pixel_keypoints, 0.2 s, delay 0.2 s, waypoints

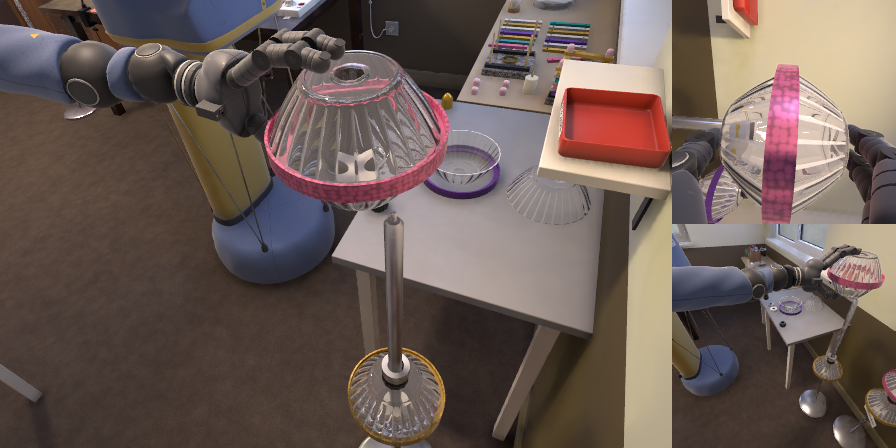R -13 -120 500, 87 32 -36, -6 -68 -73, 138, tips 0 -82 177, 15 78 178, -15 78 179. Base. Camera 1500, -10 -69 -71

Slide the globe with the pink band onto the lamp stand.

R418324485504431473498273492t500513503i500489502m500491502 B500500500
